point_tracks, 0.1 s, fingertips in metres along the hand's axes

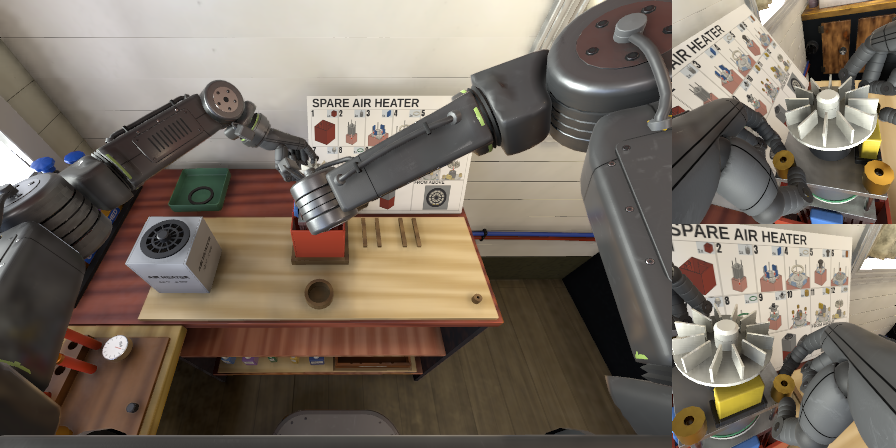R -4 -45 570, -31 26 92, 75 -53 40, 6, tips 7 27 88, 17 53 94, 5 37 53, -8 34 47, -18 35 43. L -70 -97 609, 26 84 47, -82 45 -34, 8, tips 20 -25 92, 15 -54 92, 5 -38 53, -8 -35 47, -18 -35 43. Base. Head 0 53. Camera 1431, 0 -60 -80
0: (355.7, 175.3, 0.460)
1: (327.9, 203.6, 0.564)
2: (337.8, 197.0, 0.575)
3 thumb: (0.007, 0.027, 0.088)
4 index: (0.017, 0.053, 0.094)
5 middle: (0.005, 0.037, 0.053)
6 ring: (-0.008, 0.034, 0.047)
7 little: (-0.018, 0.035, 0.043)
10: (281.5, 119.4, 0.552)
11: (295.7, 179.7, 0.604)
12: (307.3, 174.4, 0.614)
13 thumb: (0.020, -0.025, 0.092)
14 index: (0.015, -0.054, 0.092)
15 middle: (0.005, -0.038, 0.053)
16 ring: (-0.008, -0.035, 0.047)
17 little: (-0.018, -0.035, 0.043)
base: (0.000, 0.000, 0.000)
head: (-0.001, 0.919)

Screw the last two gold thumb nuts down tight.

0: (360.3, 170.8, 0.465)
1: (327.7, 205.3, 0.561)
2: (337.2, 195.1, 0.577)
3 thumb: (0.008, 0.021, 0.089)
4 index: (0.015, 0.059, 0.093)
5 middle: (0.005, 0.036, 0.056)
6 ring: (-0.008, 0.034, 0.050)
7 little: (-0.018, 0.034, 0.046)
10: (275.6, 122.1, 0.546)
11: (296.0, 181.2, 0.601)
12: (307.4, 172.6, 0.617)
13 thumb: (0.018, -0.019, 0.092)
14 index: (0.014, -0.059, 0.092)
15 middle: (0.005, -0.037, 0.056)
16 ring: (-0.008, -0.034, 0.050)
17 little: (-0.018, -0.033, 0.045)
base: (0.000, 0.000, 0.001)
